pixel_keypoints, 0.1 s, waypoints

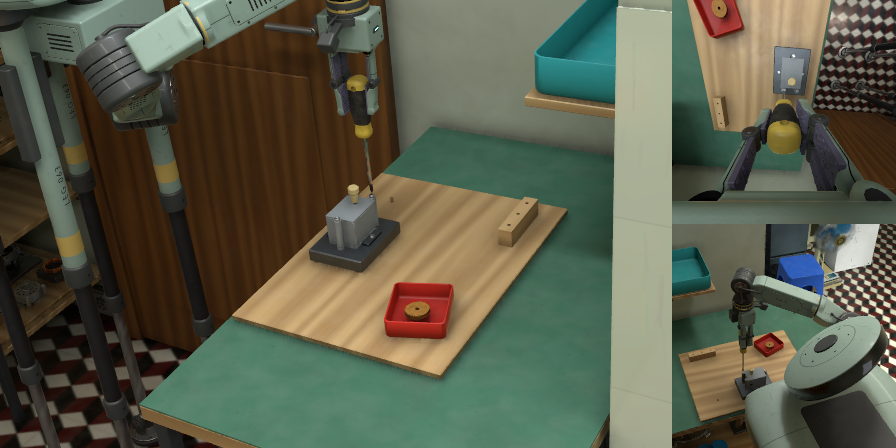R 36 -191 1729, 12 85 52, -88 -15 45, 31. Base. Camera 1008, -11 -85 -52

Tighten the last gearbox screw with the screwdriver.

R516205498531311506519315491 B500500500
